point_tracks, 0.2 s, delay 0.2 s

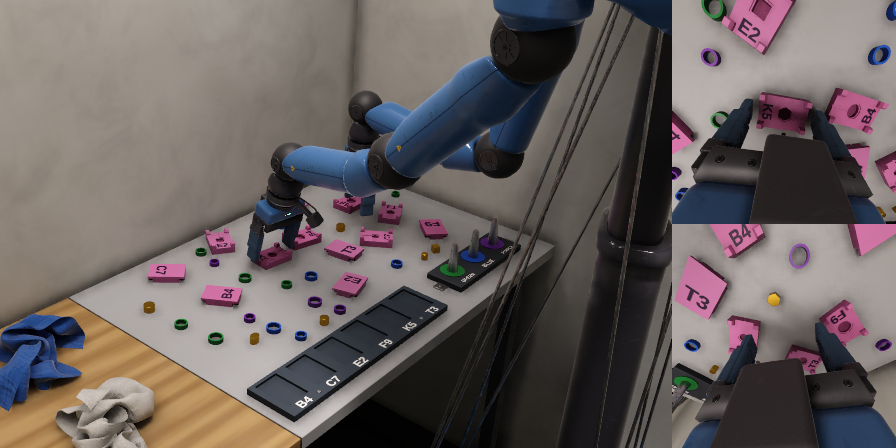R 51 -52 2051, -6 88 47, -35 -45 82, 85. L -137 49 1911, -21 77 60, 73 -28 62, 85. Base. Camera 966, 5 -89 -46
0: (361.4, 151.2, 1.995)
1: (366.5, 210.3, 2.008)
2: (349.2, 190.2, 2.094)
10: (280.3, 201.6, 1.839)
11: (289.1, 238.9, 1.944)
12: (250.5, 253.8, 1.878)
base: (0.000, 0.000, 0.000)

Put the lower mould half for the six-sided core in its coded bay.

0: (361.3, 151.2, 1.995)
1: (366.4, 210.3, 2.008)
2: (349.2, 190.2, 2.094)
10: (280.1, 206.3, 1.843)
11: (287.1, 244.0, 1.945)
12: (252.3, 257.6, 1.885)
